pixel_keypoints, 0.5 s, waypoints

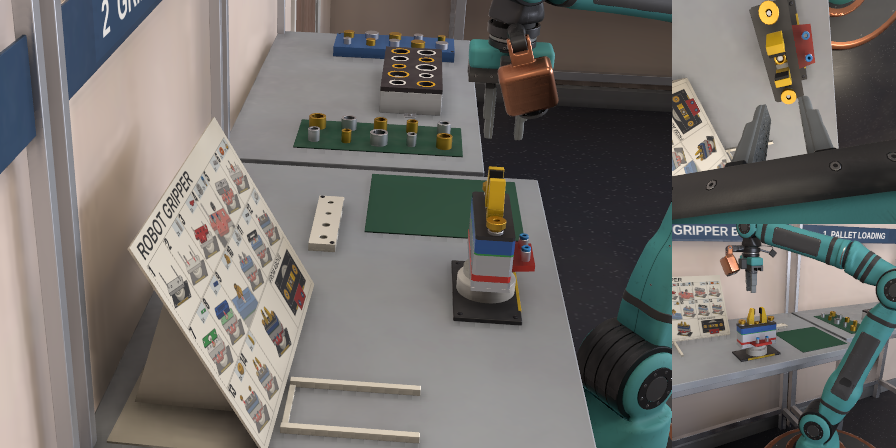R 234 -132 1497, -3 90 44, 100 6 -6, 30. Camera 798, 3 -90 -43

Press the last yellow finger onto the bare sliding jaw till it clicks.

done
